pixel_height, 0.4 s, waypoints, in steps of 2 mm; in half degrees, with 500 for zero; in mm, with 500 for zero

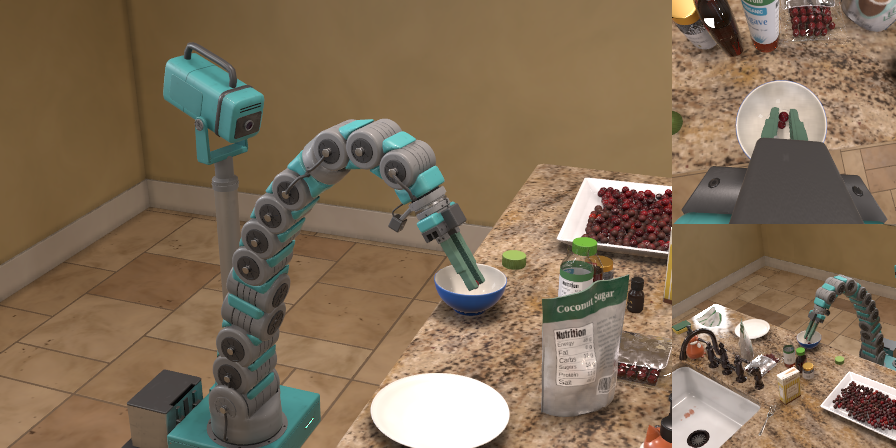R 220 777 1542, 47 81 -34, -58 0 -81, 15. Camera 1755, -1 40 92, 100 3 0

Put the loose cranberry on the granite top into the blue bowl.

R478296474499500500515
